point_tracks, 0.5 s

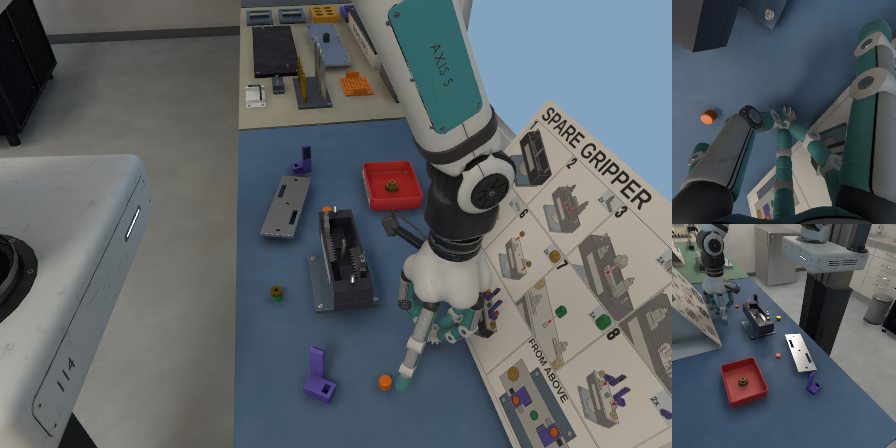R 136 139 635, 0 77 64, 97 15 -18, 10, tips 0 -12 147, 102 -33 138, 8 11 146, -8 11 147, -100 -33 139. Camera 548, 0 -77 -64
0: (448.5, 261.9, 0.558)
1: (423.9, 322.5, 0.638)
2: (445.7, 326.6, 0.632)
3: (0.000, -0.012, 0.147)
4: (0.102, -0.033, 0.138)
5: (0.008, 0.011, 0.146)
6: (-0.008, 0.011, 0.147)
7: (-0.100, -0.033, 0.139)

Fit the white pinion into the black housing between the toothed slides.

0: (416.2, 197.8, 0.544)
1: (399.9, 266.8, 0.625)
2: (413.0, 273.2, 0.616)
3: (0.000, -0.005, 0.143)
4: (0.097, -0.031, 0.141)
5: (0.004, 0.007, 0.144)
6: (-0.004, 0.007, 0.144)
7: (-0.093, -0.030, 0.143)
